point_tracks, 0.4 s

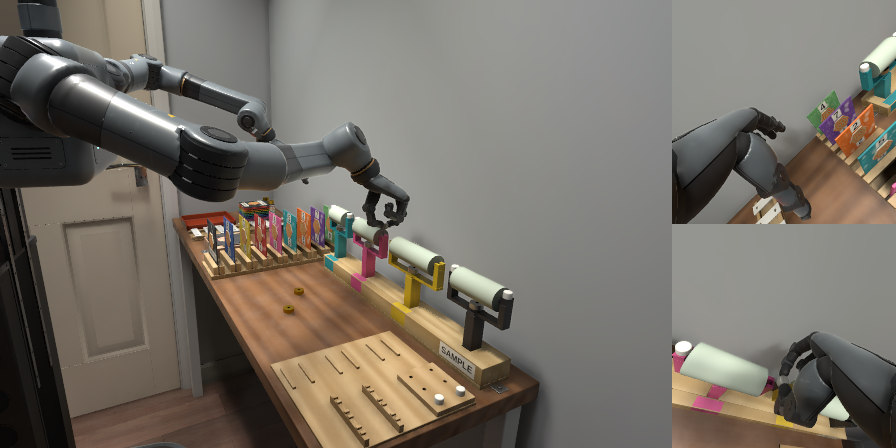R 115 10 986, -2 96 28, 97 -4 22, 2, tips 16 32 107, 25 57 109, 6 45 64, -14 42 56. L -155 -138 1374, -2 96 29, -95 7 -30, 96, tips 17 13 122, 29 -106 123, 6 -107 125, -18 -107 121. Base. Camera 476, 2 -96 -29
0: (388.5, 175.4, 0.952)
1: (380.7, 227.7, 0.983)
2: (390.1, 227.3, 0.988)
3: (0.016, 0.032, 0.107)
4: (0.025, 0.057, 0.109)
5: (0.006, 0.045, 0.064)
6: (-0.014, 0.042, 0.056)
10: (285.7, 141.2, 1.339)
11: (268.0, 180.2, 1.357)
12: (304.0, 178.6, 1.391)
13: (0.017, 0.013, 0.122)
14: (0.029, -0.106, 0.123)
15: (0.006, -0.107, 0.125)
16: (-0.018, -0.107, 0.121)
base: (0.000, 0.000, 0.000)

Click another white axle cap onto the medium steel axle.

0: (387.0, 177.9, 0.961)
1: (380.2, 229.6, 0.994)
2: (388.6, 229.1, 0.998)
3: (0.020, 0.039, 0.105)
4: (0.024, 0.049, 0.105)
6: (-0.014, 0.043, 0.056)
10: (285.6, 141.1, 1.339)
11: (268.0, 180.1, 1.356)
12: (304.0, 178.6, 1.390)
